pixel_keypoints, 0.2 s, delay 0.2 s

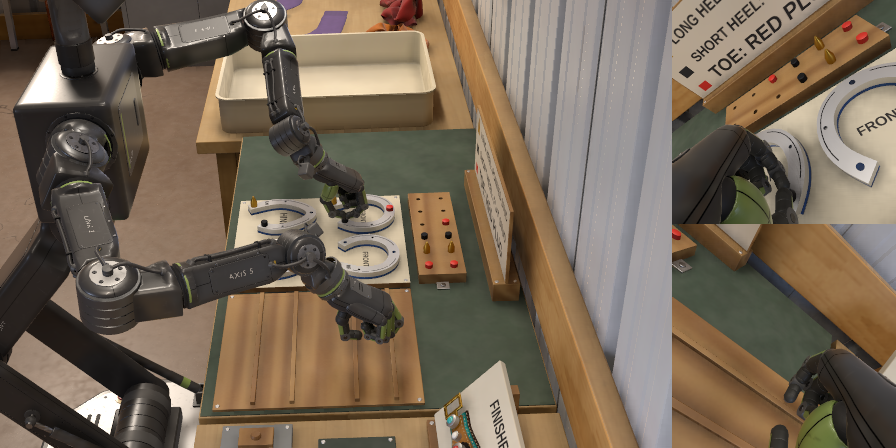R 57 196 1593, 5 85 53, 100 -5 -1, 13, tips 18 27 106, 18 67 108, 6 44 74, -10 40 66, -21 39 59. L 21 -10 1966, 3 85 53, -99 10 -11, 0, tips 17 -40 106, 20 -51 108, 7 -43 74, -10 -40 66, -22 -39 59. Base. Camera 1076, -4 -84 -54

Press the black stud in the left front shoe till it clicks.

R530585500524673500541672500t500500500i500499500m500500500l500500500 L508428506504504506513502506t504477482i505522481m500500497r500500497l501499498 B500500500
